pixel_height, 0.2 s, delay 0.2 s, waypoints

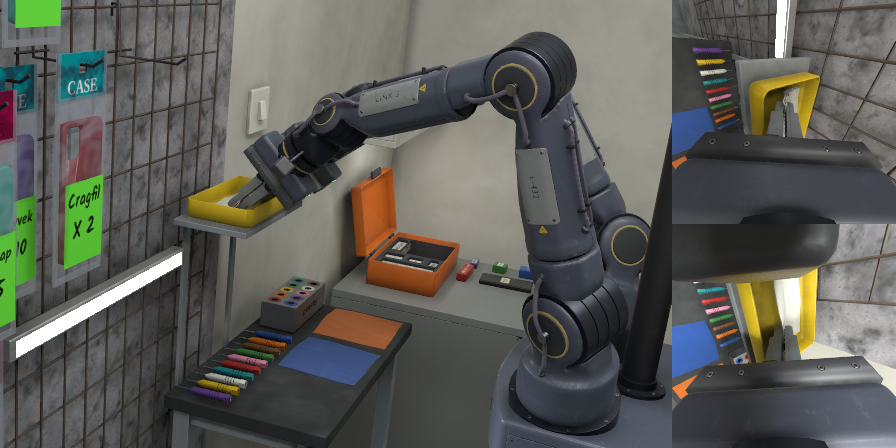R -79 389 1496, -68 71 18, -67 -71 23, 2. L -114 388 1392, -65 70 28, -67 -71 23, 2. Base. Camera 713, 3 28 96, 99 -10 0

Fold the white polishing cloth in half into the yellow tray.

R265188325500500500514 L237202326500500500514 B500501500
